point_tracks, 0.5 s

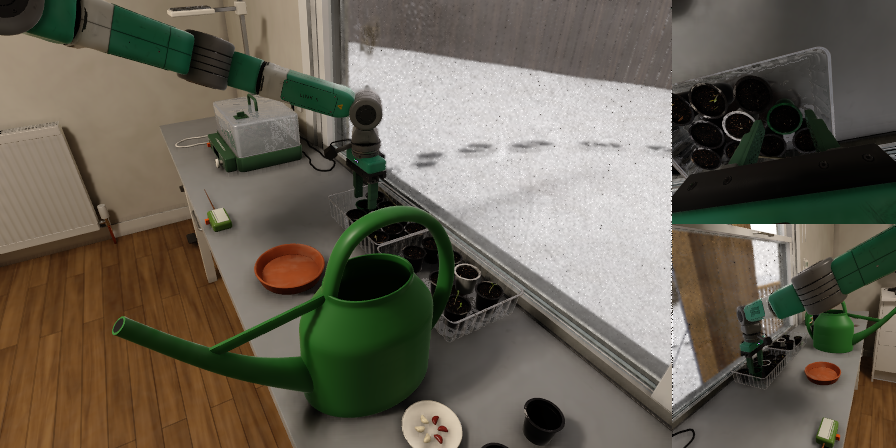R 73 -64 1037, 3 84 54, -45 -47 76, 57. Camera 1375, -3 -84 -54
0: (364.5, 152.4, 0.973)
1: (372.1, 204.0, 1.008)
2: (356.7, 190.9, 1.067)

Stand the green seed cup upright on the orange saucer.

0: (364.6, 160.9, 0.985)
1: (372.2, 211.6, 1.021)
2: (356.9, 198.1, 1.079)
